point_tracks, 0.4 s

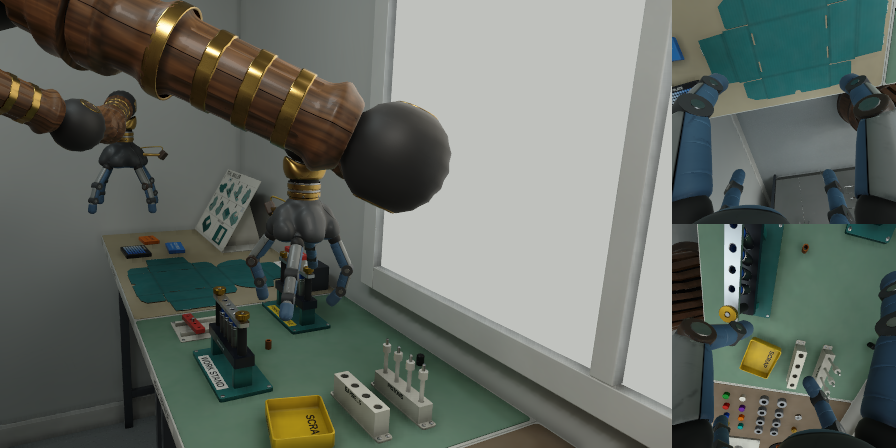R -65 129 972, -4 98 20, 99 6 -9, 107, tips 0 -70 179, 146 0 157, 0 57 179, -146 0 157. L -620 -61 1549, -4 98 20, 88 13 -46, 195, tips 0 110 179, 110 0 179, 0 -110 179, -110 0 179. Camera 520, 4 -98 -20
0: (301.9, 229.5, 0.948)
1: (266.2, 290.4, 0.977)
2: (334.2, 295.5, 0.966)
3: (0.000, -0.070, 0.179)
4: (0.146, 0.000, 0.157)
5: (0.000, 0.057, 0.179)
6: (-0.146, 0.000, 0.157)
10: (122.8, 161.3, 1.525)
11: (150.7, 206.5, 1.500)
12: (99.7, 198.0, 1.598)
13: (0.000, 0.110, 0.179)
14: (0.110, 0.000, 0.179)
15: (0.000, -0.110, 0.179)
16: (-0.110, 0.000, 0.179)

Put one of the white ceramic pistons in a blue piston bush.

0: (315.5, 231.1, 0.949)
1: (288.7, 293.6, 0.972)
2: (338.0, 294.8, 0.976)
3: (0.000, -0.051, 0.179)
5: (0.000, 0.036, 0.179)
10: (122.7, 161.4, 1.525)
11: (150.6, 206.5, 1.500)
12: (99.7, 198.1, 1.598)
